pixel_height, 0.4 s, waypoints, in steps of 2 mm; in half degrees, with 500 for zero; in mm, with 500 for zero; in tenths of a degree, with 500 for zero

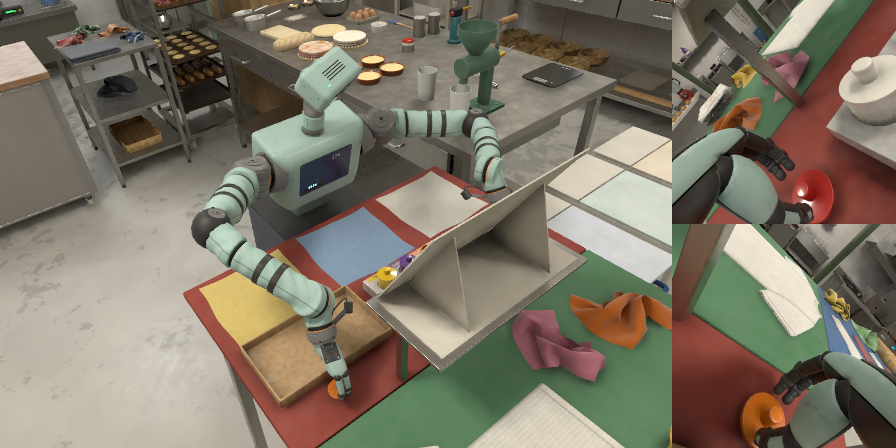R -60 959 640, 0 100 0, 32 0 -95, 34, tips 13 16 104, 20 63 105, 5 63 105. L 400 943 1069, 0 100 0, -45 0 89, 34, tips 13 -16 105, 20 -63 106, 6 -63 105. Base. Camera 1828, -4 62 78, 100 7 0

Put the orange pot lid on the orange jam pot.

R338383435500500500501t500500500i500499500m500500500 L500243435500500500501t500500500i500500500m500501500 B500500500
